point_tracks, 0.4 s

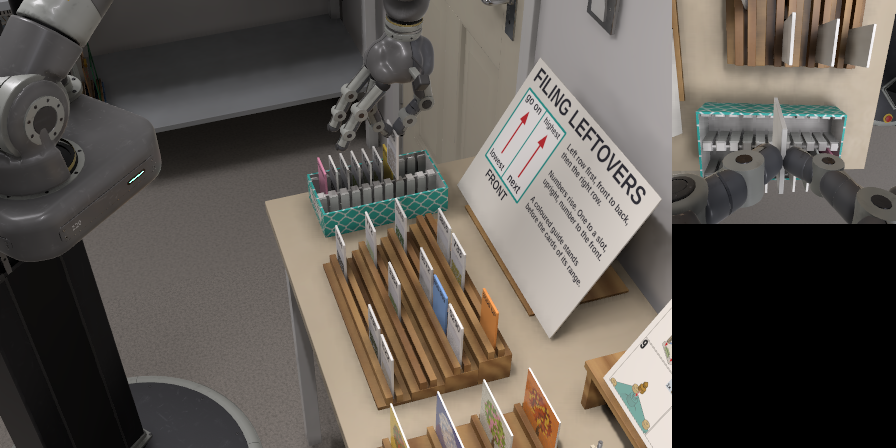R 97 -170 1570, -5 77 64, -96 14 -24, 0, tips 0 -13 175, 30 98 175, 0 9 178, -30 95 176. Base. Camera 1946, -5 -74 -67
0: (398.4, 62.3, 1.494)
1: (397.1, 123.2, 1.573)
2: (386.1, 124.5, 1.568)
3: (0.000, -0.013, 0.175)
4: (0.030, 0.098, 0.175)
5: (0.000, 0.009, 0.178)
6: (-0.030, 0.095, 0.176)
base: (0.000, 0.000, 0.000)

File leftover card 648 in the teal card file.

0: (403.3, 41.3, 1.572)
1: (402.0, 100.1, 1.652)
2: (391.6, 101.3, 1.647)
3: (0.000, -0.005, 0.171)
4: (0.030, 0.095, 0.176)
5: (0.000, -0.004, 0.172)
